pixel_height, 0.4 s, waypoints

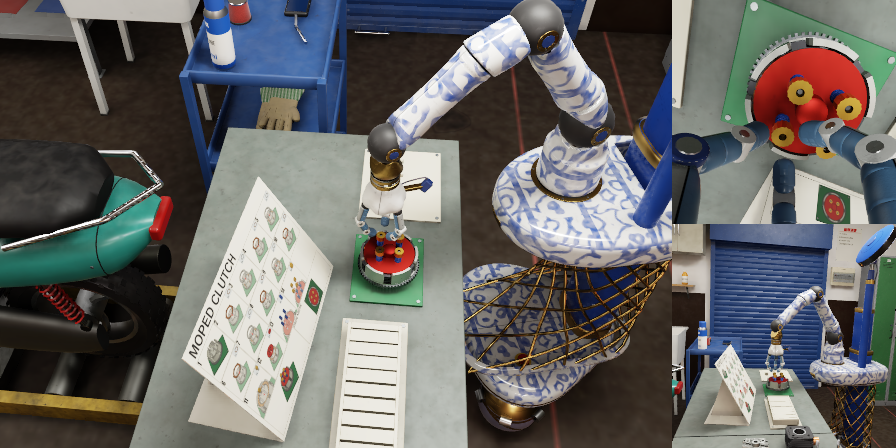R 86 1090 911, 1 100 1, -29 1 -96, 26, tips 0 -21 146, 19 10 147, -18 10 146. Base. Camera 1212, -1 76 65, 100 1 0

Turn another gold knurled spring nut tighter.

R381230113499401500500t500500500i499500500m500500500 B500500500
